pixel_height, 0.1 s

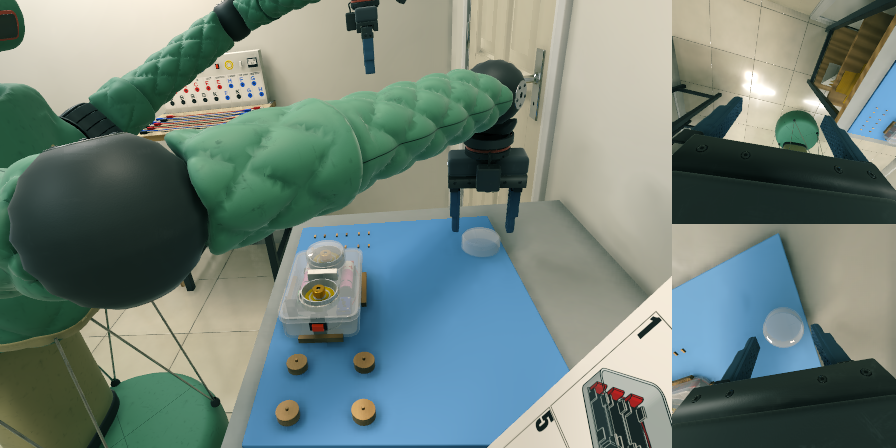R 202 347 590, 0 100 0, 98 0 -22, 73. L 63 143 1030, 0 100 0, -4 0 -100, 110. Base. Camera 402, -5 48 88, 99 11 0

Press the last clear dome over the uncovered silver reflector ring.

R481222055500500500500 L368064258500500500500 B500500500
